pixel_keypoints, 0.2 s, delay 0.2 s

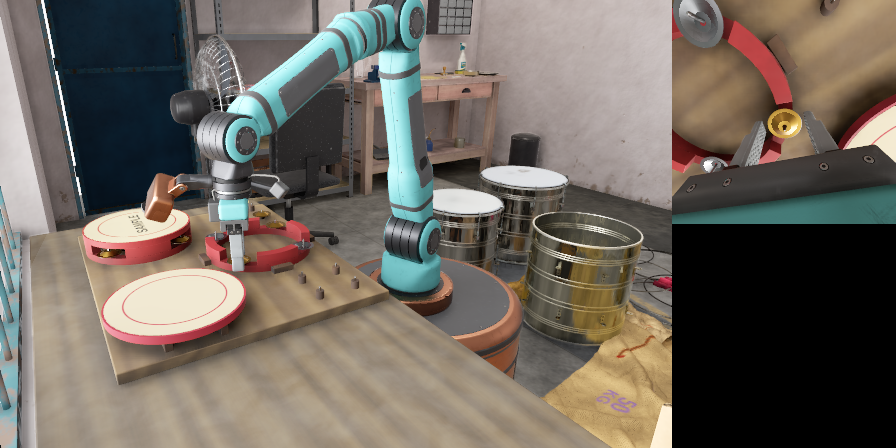R -182 62 916, 0 94 35, 15 35 -92, 54. Camera 424, 0 -94 -35

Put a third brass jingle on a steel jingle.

R397445496402526496402549495
